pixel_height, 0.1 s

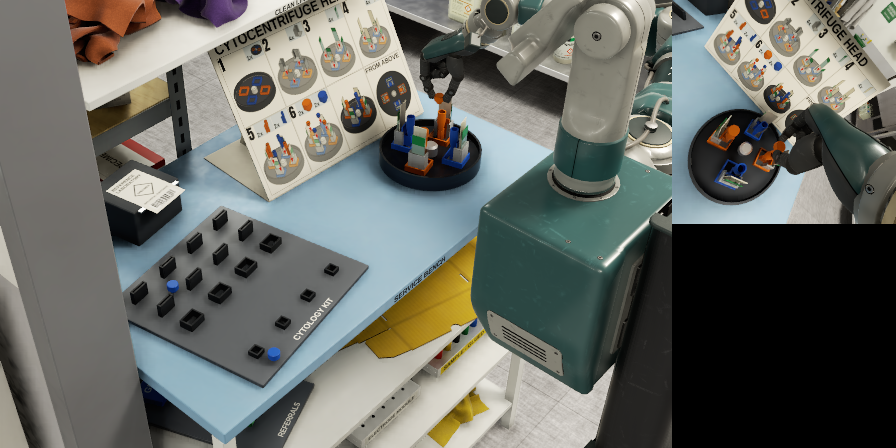R 188 977 1553, -1 100 -2, -88 0 47, 7, tips 15 31 124, 16 60 126, 7 46 62, -10 42 56, -22 42 51. Base. Camera 1113, 0 64 77, 100 0 0

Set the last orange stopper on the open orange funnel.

R442097121500500500493t501508498i501492498m500500500r500500500l501500500 B500500500
